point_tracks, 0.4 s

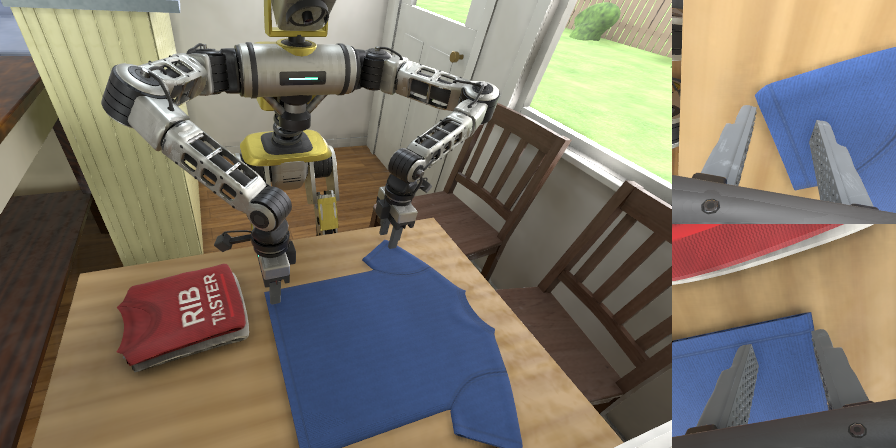R -132 134 723, -9 77 63, -33 -62 71, 42. L 133 33 884, -9 76 64, 33 63 -71, 42. Base. Camera 1395, 9 -77 -64
0: (269.9, 245.7, 0.647)
1: (274.7, 299.2, 0.701)
2: (268.8, 276.7, 0.745)
10: (397.0, 197.8, 0.807)
11: (392.8, 244.2, 0.862)
12: (382.2, 228.2, 0.906)
base: (0.000, 0.000, 0.000)

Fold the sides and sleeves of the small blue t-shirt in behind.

0: (270.6, 254.4, 0.659)
1: (275.2, 306.4, 0.713)
2: (269.3, 283.8, 0.757)
10: (396.7, 205.8, 0.818)
11: (392.7, 251.2, 0.872)
12: (382.2, 235.1, 0.916)
